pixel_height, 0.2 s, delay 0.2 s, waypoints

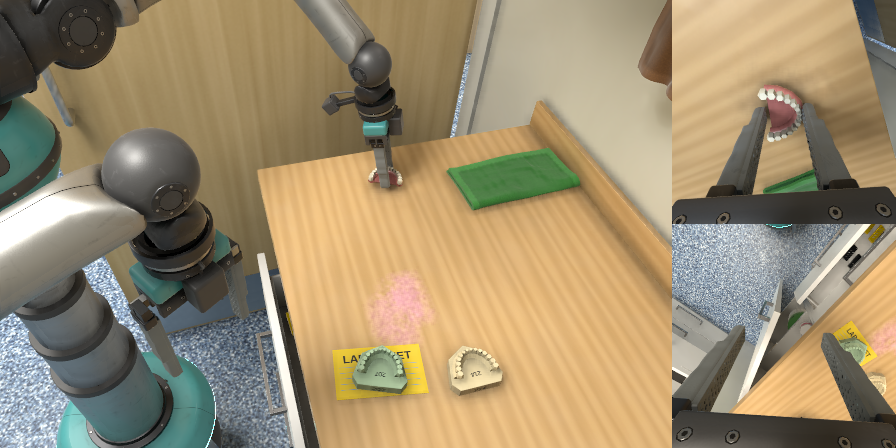R -136 496 294, 0 100 0, 66 0 75, 80. L 95 678 750, 18 98 -3, 19 -1 98, 37. Camera 700, 0 74 67, 100 0 0

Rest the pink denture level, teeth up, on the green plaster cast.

R206334203 L386167039500501501492
